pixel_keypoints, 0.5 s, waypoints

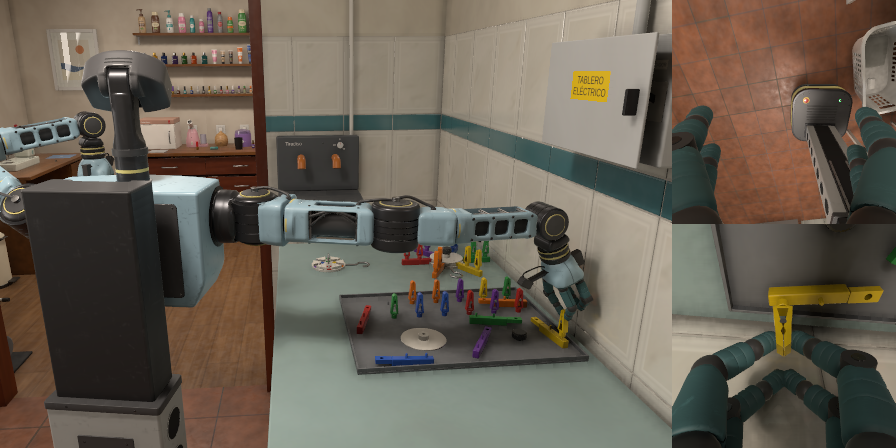R 501 180 1124, 40 85 35, -22 -29 93, 5, tips 18 -11 130, 19 10 130, -19 5 128, -19 -5 128. L -642 -48 1441, 1 96 28, 100 2 -10, 112, tips 19 66 131, 19 -66 131, -19 -66 131, -19 66 131. Base. Camera 582, -1 -96 -28

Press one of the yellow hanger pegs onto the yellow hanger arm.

R719566504736638506730631501t500531479i500456462m500463467r500537467 L258407500 B500500500
